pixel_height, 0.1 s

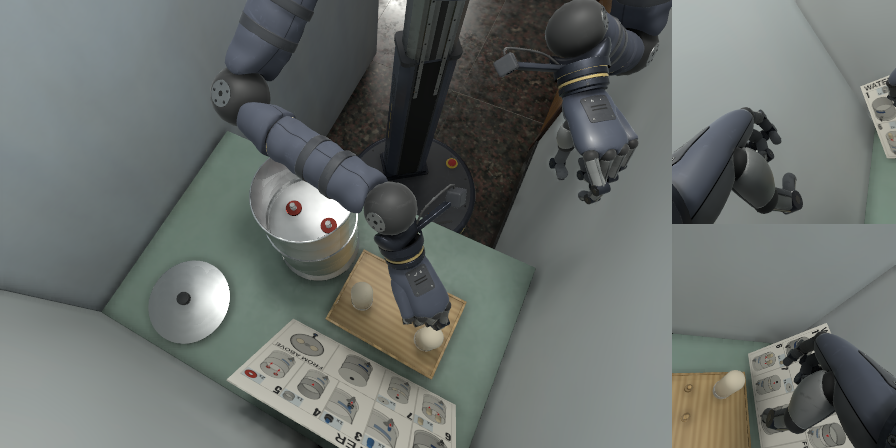R 106 696 105, 1 100 -9, 46 -8 -89, 41, tips 15 8 124, 15 86 125, 6 44 74, -10 40 66, -21 39 60. L 313 554 247, 7 86 -50, -13 50 85, 25, tips 17 -19 107, 16 -75 108, 6 -44 74, -10 -40 66, -21 -39 59. Base. Camera 995, -6 94 34, 100 6 0

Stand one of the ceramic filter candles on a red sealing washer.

R431316264504473501501t500500500i500500499m500500500r500500500l501500499 L571190442500500500499t500500500i500500500m500500500l500500499 B500500500
